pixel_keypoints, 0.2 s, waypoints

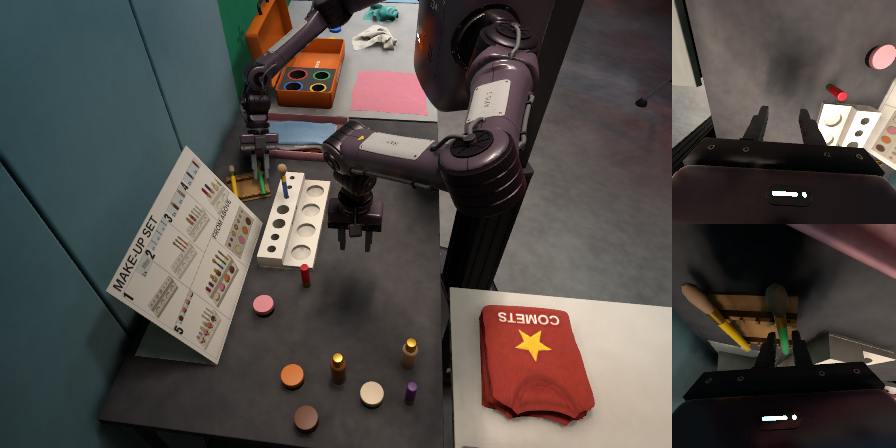R -223 -146 1395, 3 98 20, 96 -9 27, 22. L 43 46 1038, 3 67 74, -99 -7 10, 44. Base. Camera 963, -3 -67 -74

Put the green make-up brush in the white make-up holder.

R422367501418429501431428501 L518473500 B500500500
